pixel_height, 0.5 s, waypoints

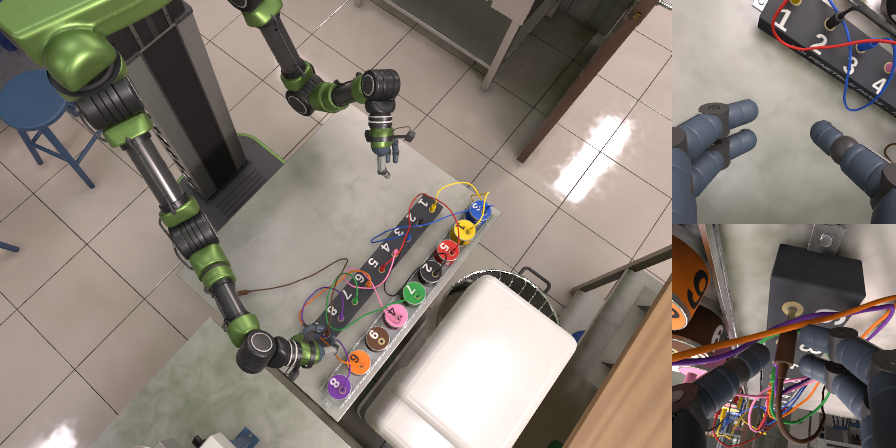R -21 1277 143, 40 83 39, -86 20 47, 20, tips 0 -19 146, 12 19 147, -12 17 146. L 154 1186 589, 26 93 -25, -27 -18 -95, 36, tips 0 27 145, 12 -26 147, -12 -26 147. Base. Camera 1369, 1 94 33, 100 -1 0

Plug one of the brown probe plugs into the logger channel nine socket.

R324334101499502503498t500502500i500496500m500498500 L388165183500500500501i500500500m500500500
